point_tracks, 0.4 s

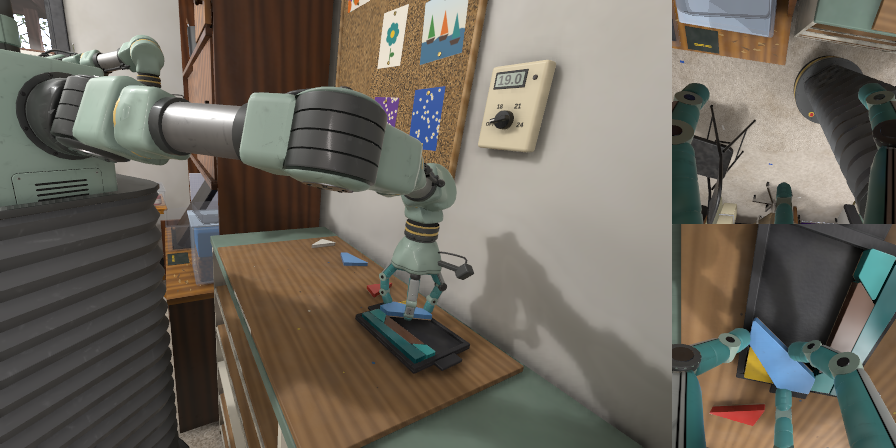R 143 167 619, -8 95 29, -96 1 -29, 53, tips 0 -44 147, 12 6 147, -41 23 147. L -547 -250 948, -8 95 29, 91 19 -37, 142, tips 0 82 147, 71 -41 147, -71 -41 147. Base. Camera 374, 8 -95 -29
0: (417.0, 251.2, 0.584)
1: (423.9, 306.1, 0.630)
2: (390.6, 309.4, 0.608)
3: (0.000, -0.044, 0.147)
4: (0.012, 0.006, 0.147)
5: (-0.041, 0.023, 0.147)
10: (149.6, 97.4, 0.913)
11: (172.6, 142.5, 0.918)
12: (135.1, 137.7, 0.978)
13: (0.000, 0.082, 0.147)
14: (0.071, -0.041, 0.147)
15: (-0.071, -0.041, 0.147)
base: (0.000, 0.000, 0.000)

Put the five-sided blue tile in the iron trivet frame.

0: (415.8, 252.4, 0.586)
1: (422.9, 307.1, 0.632)
2: (390.6, 310.7, 0.610)
3: (0.000, -0.043, 0.147)
4: (0.011, 0.007, 0.146)
5: (-0.041, 0.024, 0.146)
10: (149.5, 97.4, 0.913)
11: (172.5, 142.5, 0.918)
12: (135.0, 137.7, 0.978)
